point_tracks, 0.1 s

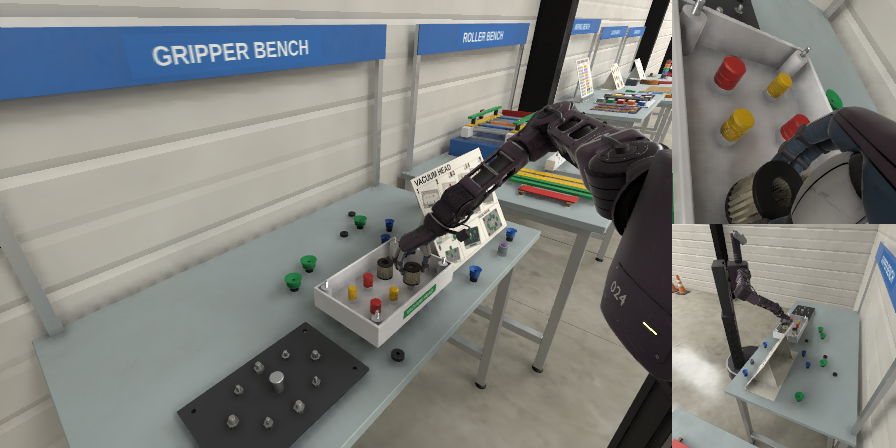R 190 112 894, 3 88 47, -100 4 -1, 37, tips 13 13 105, 20 62 105, 6 62 105, -9 36 47, -18 35 43. Base. Camera 635, -3 -88 -47
0: (414.3, 225.9, 0.837)
1: (421.9, 267.4, 0.894)
2: (399.2, 268.3, 0.893)
3: (0.013, 0.013, 0.105)
4: (0.020, 0.062, 0.105)
5: (0.006, 0.062, 0.105)
6: (-0.009, 0.036, 0.047)
7: (-0.018, 0.035, 0.043)
base: (0.000, 0.000, 0.000)

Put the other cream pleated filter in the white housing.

0: (414.3, 228.2, 0.840)
1: (419.0, 269.4, 0.897)
2: (402.2, 270.1, 0.896)
3: (0.014, 0.029, 0.102)
4: (0.019, 0.054, 0.104)
5: (0.005, 0.054, 0.103)
